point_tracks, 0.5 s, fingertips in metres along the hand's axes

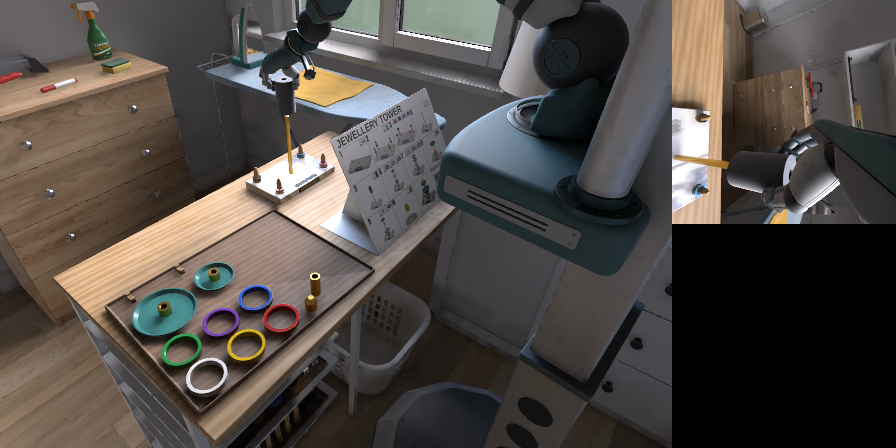R -139 -370 1160, 11 30 95, -99 -9 14, 43, tips 15 18 124, 23 75 125, 6 77 125. Base. Camera 1534, 0 -79 -61
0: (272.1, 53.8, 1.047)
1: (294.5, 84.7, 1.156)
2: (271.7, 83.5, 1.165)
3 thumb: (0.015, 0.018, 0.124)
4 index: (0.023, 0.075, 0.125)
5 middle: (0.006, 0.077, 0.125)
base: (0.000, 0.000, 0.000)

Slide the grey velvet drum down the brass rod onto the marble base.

0: (274.0, 74.5, 1.076)
1: (293.0, 102.3, 1.187)
2: (275.9, 101.4, 1.194)
3 thumb: (0.016, 0.040, 0.119)
4 index: (0.022, 0.065, 0.123)
5 middle: (0.006, 0.066, 0.123)
